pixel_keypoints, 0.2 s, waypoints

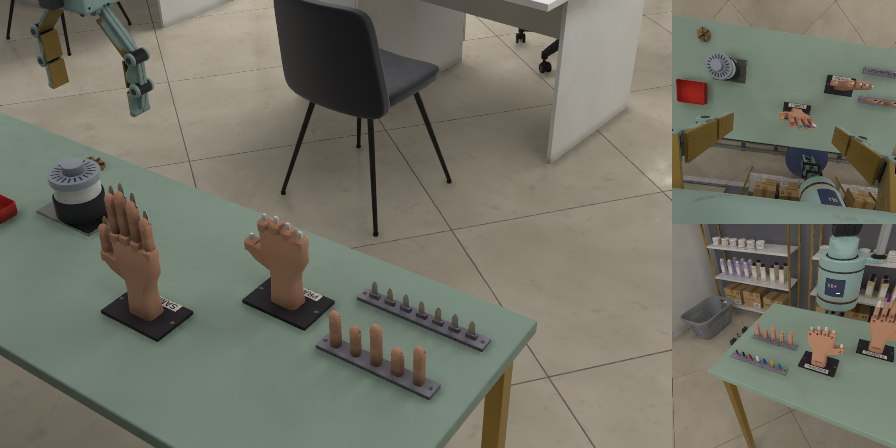R -378 -199 1468, 3 83 56, 81 30 -50, 176. Camera 1869, -3 -83 -56

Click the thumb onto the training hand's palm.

R250206500231295493298330507
